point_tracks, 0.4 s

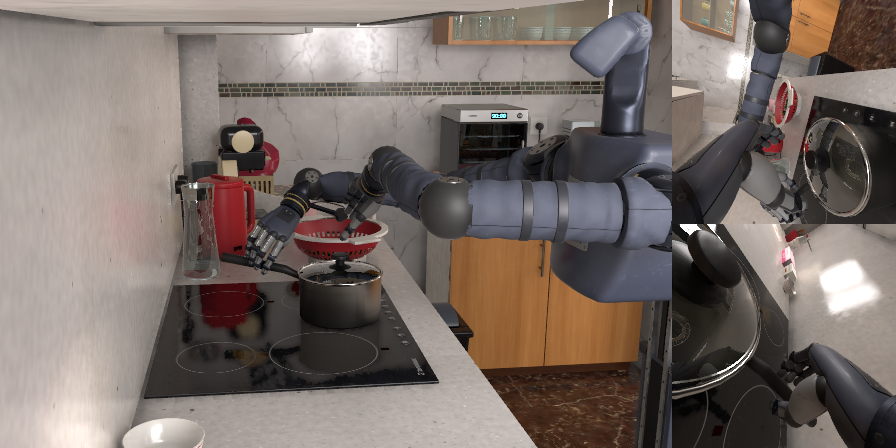R -156 92 1725, -46 87 15, -17 8 -98, 31, tips 15 23 124, 22 68 125, 3 70 125, -12 70 121, -28 68 109. L 34 5 1641, -53 72 44, -28 33 -90, 90, tips 15 6 124, 21 -100 125, 4 -99 125, -12 -100 122, -28 -99 105. Camera 1493, 0 -97 -23
0: (289.1, 217.3, 1.707)
1: (267.3, 263.2, 1.751)
2: (261.4, 266.3, 1.700)
3: (0.015, 0.023, 0.124)
4: (0.022, 0.068, 0.125)
5: (0.003, 0.070, 0.125)
6: (-0.012, 0.070, 0.121)
7: (-0.028, 0.068, 0.109)
10: (383.0, 182.7, 1.589)
11: (343.9, 234.5, 1.591)
12: (357.6, 216.8, 1.690)
13: (0.015, 0.006, 0.124)
14: (0.021, -0.100, 0.125)
15: (0.004, -0.099, 0.125)
16: (-0.012, -0.100, 0.122)
17: (-0.028, -0.099, 0.105)

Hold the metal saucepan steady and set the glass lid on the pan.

0: (289.1, 217.6, 1.707)
1: (269.6, 262.4, 1.770)
2: (259.2, 267.9, 1.681)
3: (0.015, 0.004, 0.124)
4: (0.021, 0.089, 0.125)
5: (0.004, 0.089, 0.126)
6: (-0.013, 0.090, 0.122)
7: (-0.027, 0.091, 0.109)
10: (399.2, 164.6, 1.526)
11: (358.7, 218.6, 1.528)
12: (372.0, 201.3, 1.628)
13: (0.015, 0.005, 0.125)
15: (0.004, -0.100, 0.125)
17: (-0.028, -0.100, 0.105)
